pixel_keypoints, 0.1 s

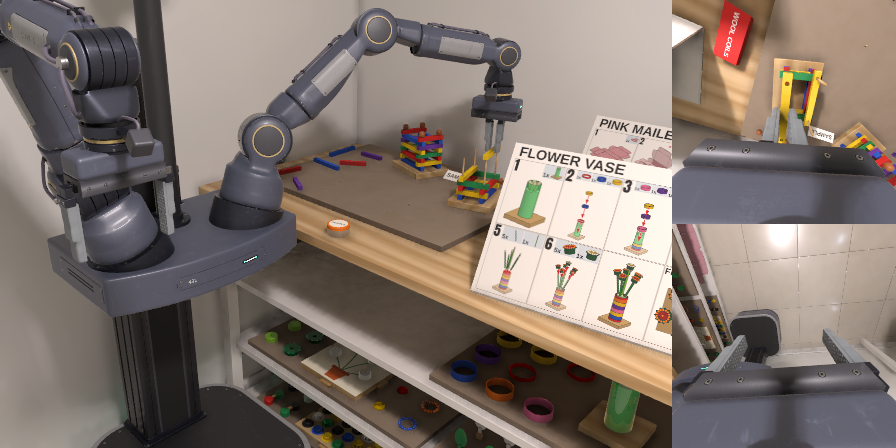R -270 17 818, -1 92 39, -71 27 -65, 110. L 386 -189 1573, 0 92 39, -87 -20 46, 11. Base. Camera 1426, 0 -92 -39

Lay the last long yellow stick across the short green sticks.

R277383500334497500240541500 L659316501649387501659389503
